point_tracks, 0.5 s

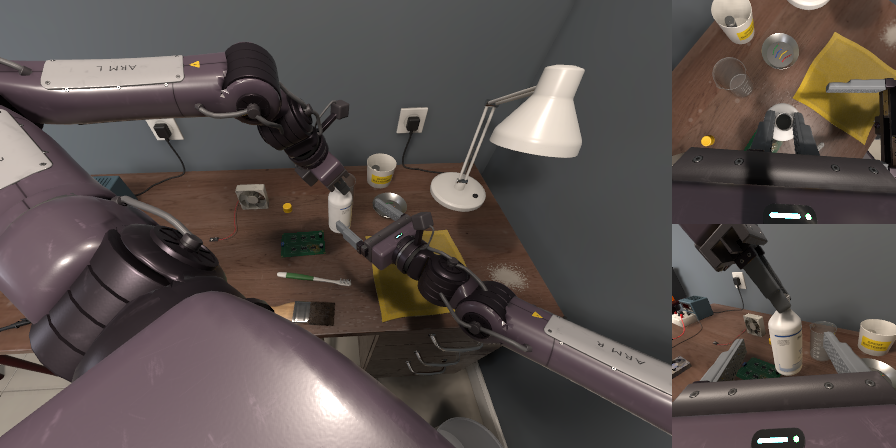R 54 -18 571, -59 -53 61, 80 -46 38, 96. L 9 -85 583, 41 33 85, 56 65 -52, 22. Camera 1345, 0 -63 -78
0: (402.2, 248.0, 0.498)
1: (338.5, 227.6, 0.549)
2: (380.4, 202.9, 0.592)
10: (312.2, 153.5, 0.481)
11: (344.5, 189.4, 0.572)
12: (333.7, 178.5, 0.594)

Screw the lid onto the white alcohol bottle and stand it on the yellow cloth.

0: (394.6, 242.6, 0.511)
1: (333.0, 223.2, 0.562)
2: (374.5, 199.4, 0.606)
10: (312.0, 153.0, 0.481)
11: (343.7, 188.4, 0.573)
12: (334.1, 178.7, 0.592)
